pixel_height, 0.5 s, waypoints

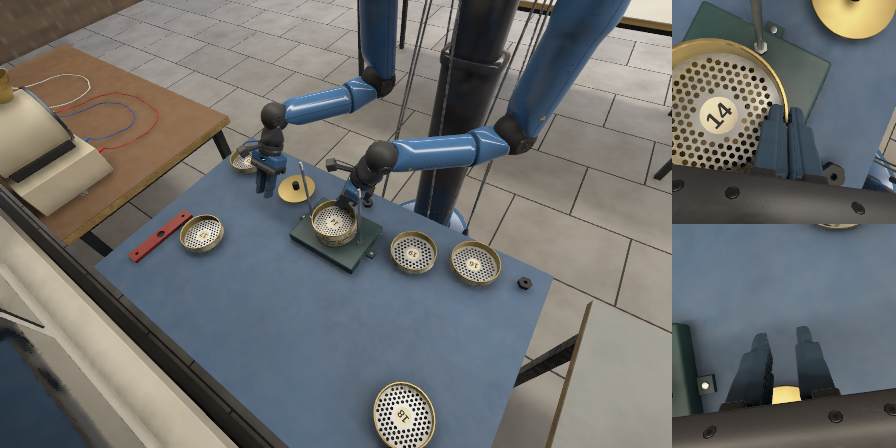R -270 715 652, -30 87 -40, -80 0 60, 24. L -39 708 591, -46 87 17, 34 0 94, 5. Base. Camera 800, -6 81 59, 100 8 0

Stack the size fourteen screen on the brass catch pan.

R263190085 L340201091500500500519 B500500500
